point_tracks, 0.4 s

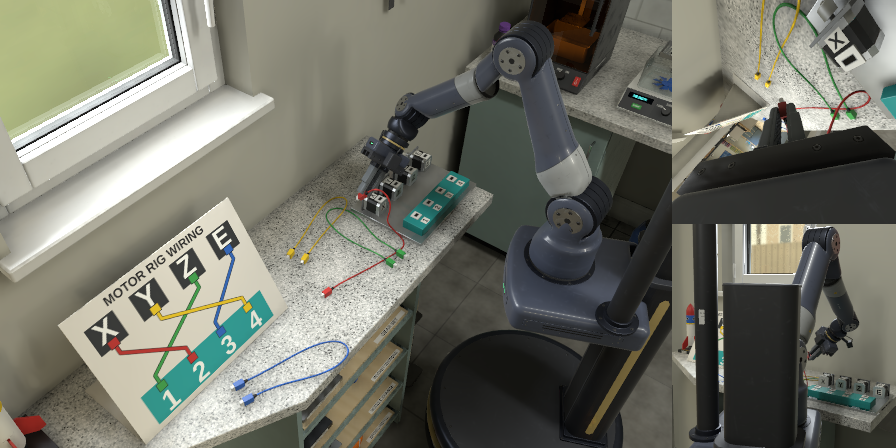R 72 -83 1569, -51 85 15, 75 34 57, 11. Base. Camera 1180, 0 -71 -71
0: (389.7, 146.9, 1.551)
1: (359.8, 186.8, 1.560)
2: (368.9, 191.5, 1.578)
base: (0.000, 0.000, 0.000)

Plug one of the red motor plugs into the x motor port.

0: (401.9, 132.8, 1.577)
1: (375.5, 173.8, 1.597)
2: (382.5, 177.5, 1.598)
